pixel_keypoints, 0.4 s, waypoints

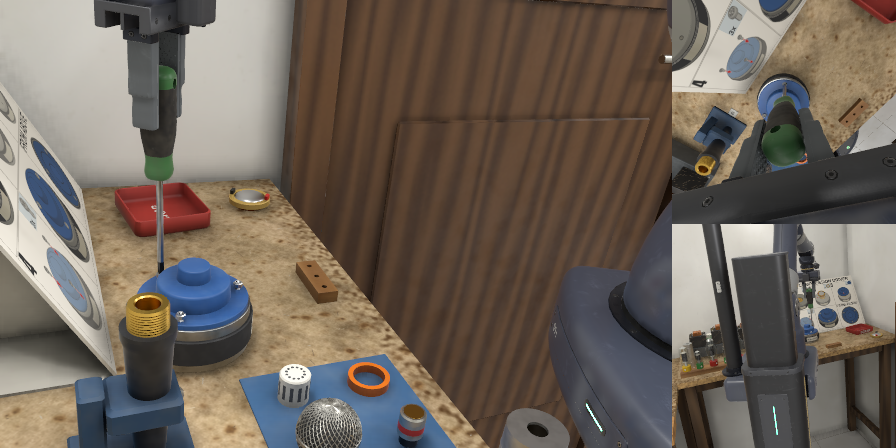R -155 -101 575, -11 90 43, 24 -39 89, 32. Camera 392, 11 -90 -42

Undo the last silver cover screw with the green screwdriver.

R322126498335343514313322484
